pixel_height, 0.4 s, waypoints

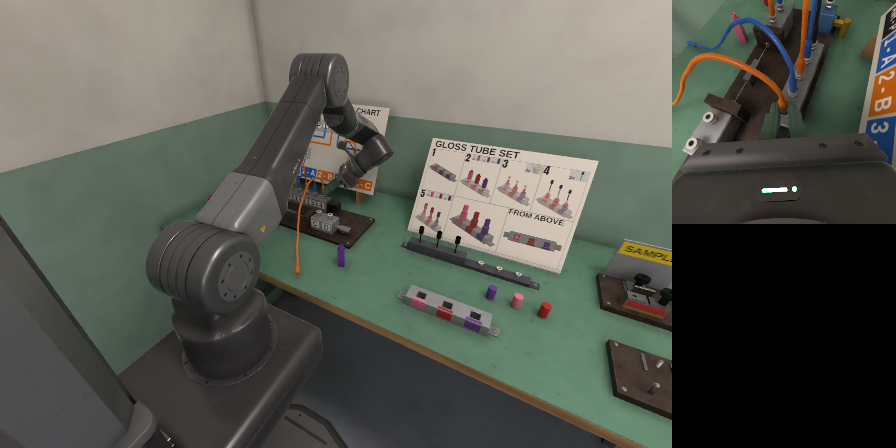R -44 473 951, -77 64 8, 11 0 99, 10. Base. Camera 562, -1 54 84, 100 2 0

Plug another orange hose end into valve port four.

R325187096501500500512 B501500500
